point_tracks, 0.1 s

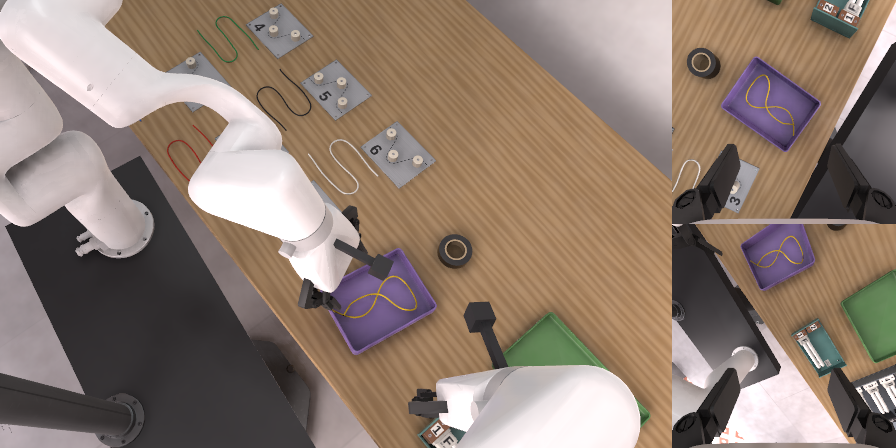R 152 213 688, -16 25 95, 98 -2 17, 89. L 12 80 881, 34 51 79, -43 83 -35, 89. Camera 1808, 2 -38 -92
0: (504.8, 404.1, 0.573)
1: (417.2, 402.0, 0.678)
2: (502.3, 395.7, 0.697)
10: (314.2, 236.7, 0.786)
11: (327.6, 305.5, 0.862)
12: (357.6, 244.8, 0.900)

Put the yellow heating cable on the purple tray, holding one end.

done
